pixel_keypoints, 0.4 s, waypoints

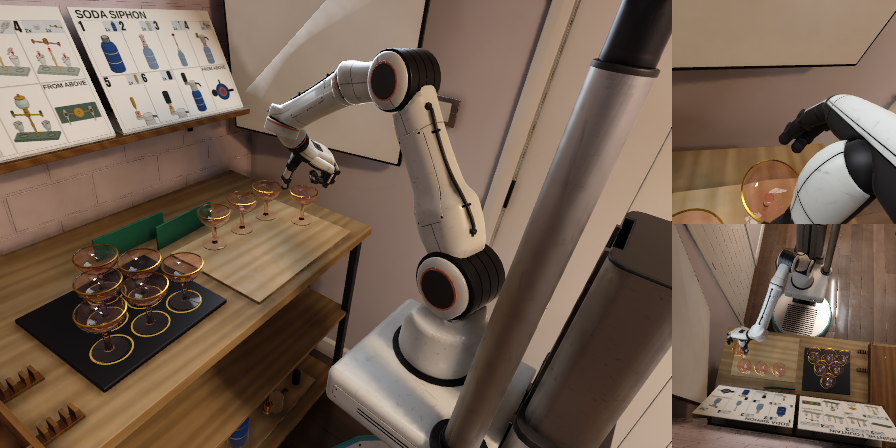R -95 -132 1304, -28 63 72, 87 -15 47, 113, tips 22 -1 177, 34 133 178, 8 134 178, -14 57 94, -31 55 85. Base. Camera 699, 11 -86 -50

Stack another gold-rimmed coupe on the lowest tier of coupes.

R478398504451443505486438502t500505500i500496500m501495500r500501499l500500500
